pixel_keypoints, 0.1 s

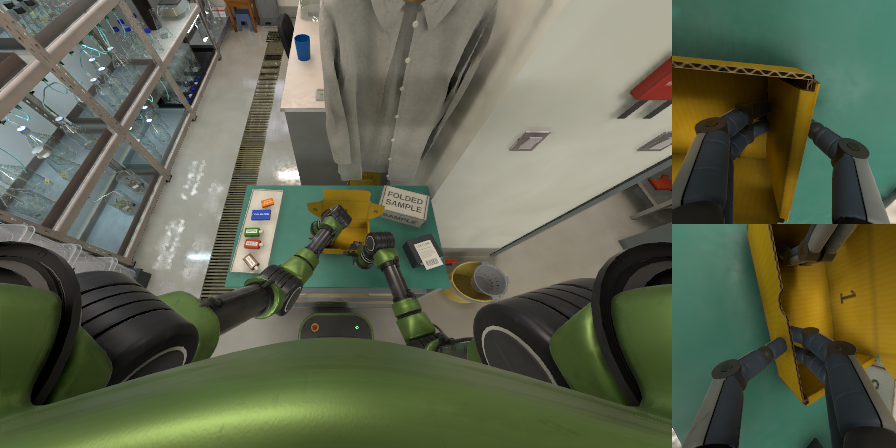R 76 117 955, -26 -6 96, 14 -99 -2, 0, tips 0 -4 142, 12 9 147, -12 9 145. L -60 76 1015, 0 45 89, -100 -4 2, 26, tips 0 21 146, 12 -22 147, -12 -22 147. Base. Head 0 63. Camera 967, 0 -45 -89

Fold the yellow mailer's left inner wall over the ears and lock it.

R527549507516544506517537506t500520488i500478489m500479490 L483506504482523503488524504t500485493i500515495m500515495 B500500500 E500500
